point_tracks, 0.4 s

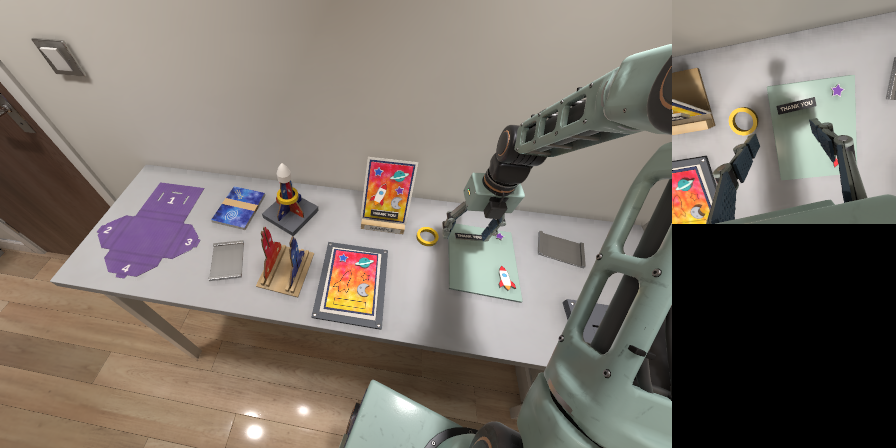R 329 22 770, 0 57 82, 100 7 -5, 88. Base. Camera 694, 0 -61 -79
0: (485.1, 201.6, 0.672)
1: (444.2, 230.1, 0.773)
2: (487.7, 233.1, 0.768)
base: (0.000, 0.000, 0.000)

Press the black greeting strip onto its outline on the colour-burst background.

0: (492.4, 199.3, 0.708)
1: (452.6, 226.3, 0.810)
2: (494.5, 229.6, 0.803)
